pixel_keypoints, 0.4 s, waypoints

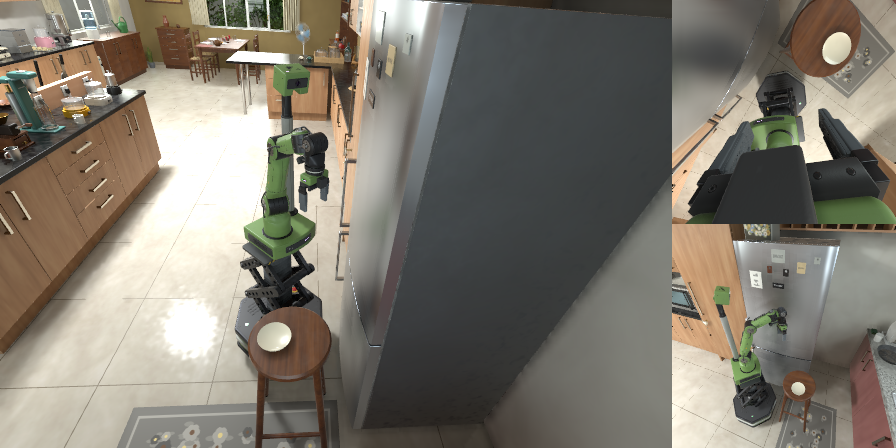R -80 -79 1152, -6 81 59, -66 41 -63, 94. Camera 1875, 6 -81 -59

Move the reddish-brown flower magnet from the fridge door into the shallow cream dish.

R481414504490454493472467507
